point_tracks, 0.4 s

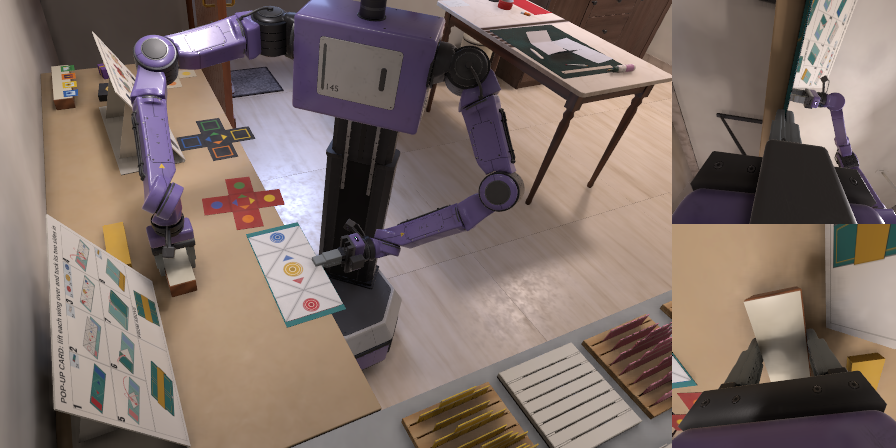R -381 98 1161, -8 73 68, -90 23 -36, 60. L -47 99 1252, -91 23 -36, 8 -73 -68, 1. Base. Camera 1726, 8 -73 -68
0: (168.4, 227.5, 1.080)
1: (192.8, 259.6, 1.175)
2: (158.9, 268.3, 1.146)
10: (357.9, 249.8, 1.295)
11: (317.0, 258.6, 1.245)
12: (316.5, 264.0, 1.259)
base: (0.000, 0.000, 0.000)

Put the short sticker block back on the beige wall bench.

0: (157.3, 199.2, 1.092)
1: (180.1, 233.8, 1.185)
2: (150.6, 240.7, 1.160)
10: (357.9, 249.6, 1.295)
11: (317.0, 258.5, 1.246)
12: (316.5, 263.8, 1.259)
